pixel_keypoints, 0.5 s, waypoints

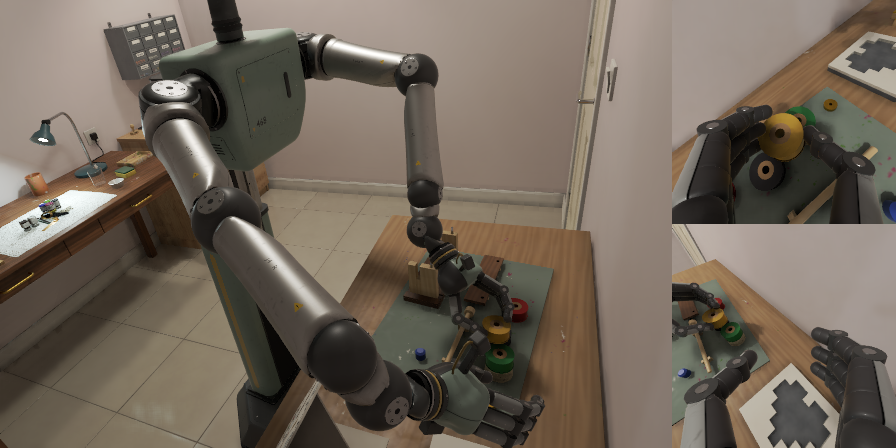R 239 244 638, 82 21 53, 44 36 -82, 62, tips 0 -41 145, 23 39 147, 0 39 146, -23 39 146. L 311 196 886, 51 78 -35, -85 51 -12, 40, tips 0 30 144, 23 -22 145, 0 -28 147, -23 -31 147. Base. Camera 762, -15 -85 -51

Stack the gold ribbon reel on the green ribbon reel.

R607753500644725503689786497t500500500i500499499m500500500r500501500 L618583481647667481666648478t500490497i500500500m500506498r500510498
